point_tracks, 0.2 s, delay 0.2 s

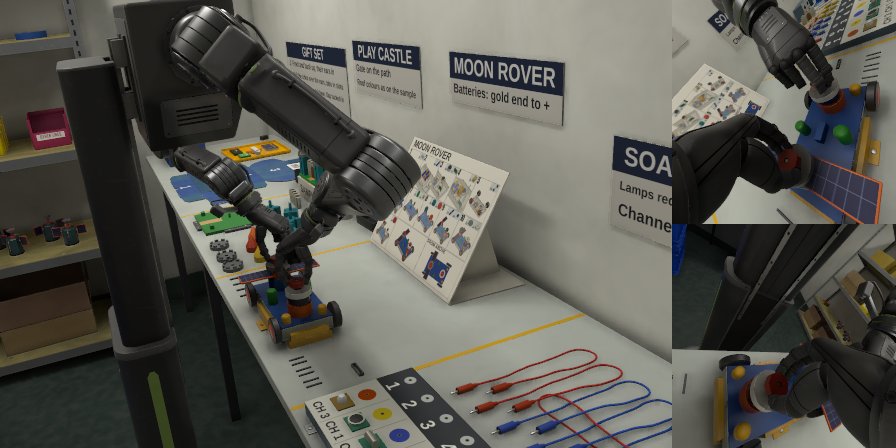R -78 109 1255, 10 93 34, -92 -4 38, 23, tips 11 21 104, 20 57 105, 5 56 105, -8 34 53, -18 33 48. L -128 71 1373, 9 93 35, -97 0 26, 24, tips 14 -21 104, 19 -57 105, 5 -57 105, -8 -34 53, -17 -33 48. Base. Camera 1451, -9 -93 -35
0: (287.8, 221.3, 1.213)
1: (305.4, 279.0, 1.246)
2: (285.6, 277.4, 1.263)
3: (0.011, 0.021, 0.104)
4: (0.020, 0.057, 0.105)
5: (0.005, 0.056, 0.105)
6: (-0.008, 0.034, 0.053)
7: (-0.018, 0.033, 0.048)
10: (268.6, 203.7, 1.330)
11: (266.3, 255.9, 1.378)
12: (285.3, 256.2, 1.367)
13: (0.014, -0.021, 0.104)
14: (0.019, -0.057, 0.105)
15: (0.005, -0.057, 0.105)
16: (-0.008, -0.034, 0.053)
17: (-0.017, -0.033, 0.048)
base: (0.000, 0.000, 0.000)

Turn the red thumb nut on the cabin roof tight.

0: (287.6, 221.3, 1.213)
1: (296.7, 280.9, 1.241)
2: (293.4, 275.4, 1.267)
3: (0.015, 0.038, 0.099)
4: (0.019, 0.049, 0.103)
5: (0.005, 0.048, 0.102)
6: (-0.008, 0.034, 0.050)
7: (-0.017, 0.033, 0.045)
10: (268.6, 203.4, 1.331)
11: (273.5, 253.7, 1.385)
12: (277.7, 258.0, 1.360)
13: (0.014, -0.038, 0.099)
14: (0.019, -0.051, 0.103)
15: (0.005, -0.048, 0.102)
16: (-0.008, -0.034, 0.051)
17: (-0.017, -0.033, 0.045)
